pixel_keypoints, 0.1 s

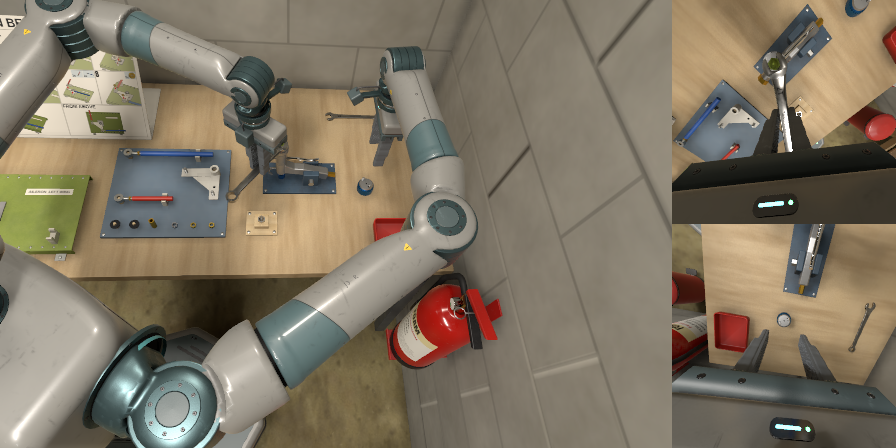R 99 -178 1025, -10 45 89, -9 -89 45, 56. L -178 -136 987, -9 45 89, 84 52 -18, 17. Base. Camera 993, 10 -46 -88

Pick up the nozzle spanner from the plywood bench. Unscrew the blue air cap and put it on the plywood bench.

R549337497541407497537369498 L419364498426417500419411497 B500500500
